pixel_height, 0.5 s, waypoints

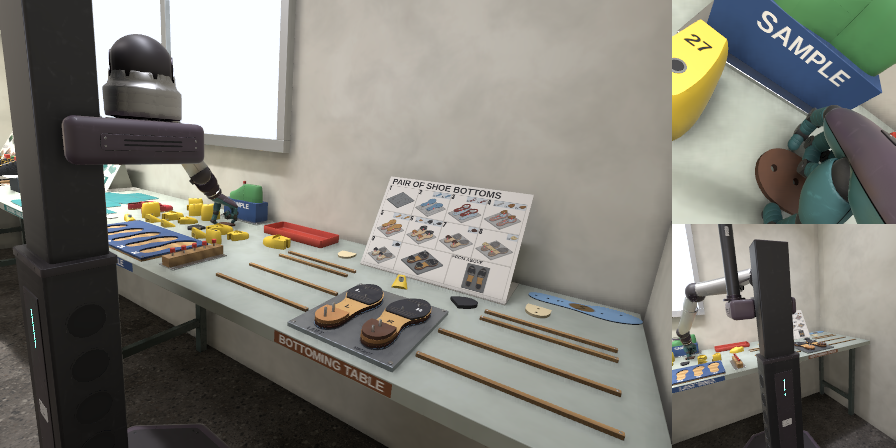R -423 374 1476, 0 100 0, 67 1 74, 38, tips 15 10 114, 15 83 114, 7 43 74, -10 40 66, -21 39 60. Base. Camera 378, 2 23 97, 100 -7 0

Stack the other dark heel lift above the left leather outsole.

R224224000500499500493t501504497i501496496m500500500r500500500l500500500 B500500500
